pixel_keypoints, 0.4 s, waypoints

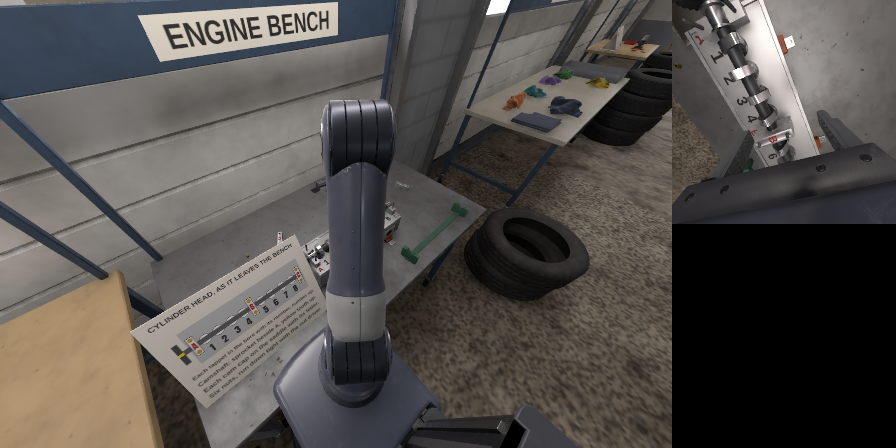R 14 -40 805, 1 67 74, -57 -61 55, 88. Base. Head -40 48. Camera 778, 0 -67 -74

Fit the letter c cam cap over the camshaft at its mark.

R457455566465506555459478562 B500500500 E501500
